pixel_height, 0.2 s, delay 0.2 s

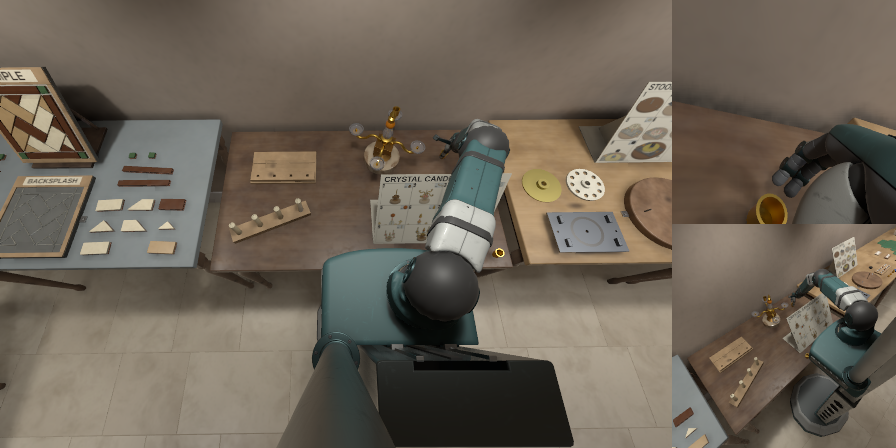R 475 940 704, -11 99 9, 61 0 79, 45, tips 15 17 124, 24 77 125, 6 77 125. Base. Head 0 69. Camera 988, 0 93 36, 100 0 0

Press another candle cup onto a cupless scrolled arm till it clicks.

R443152032500500500489t500505500i500493500m500492500 B500500500 E500499
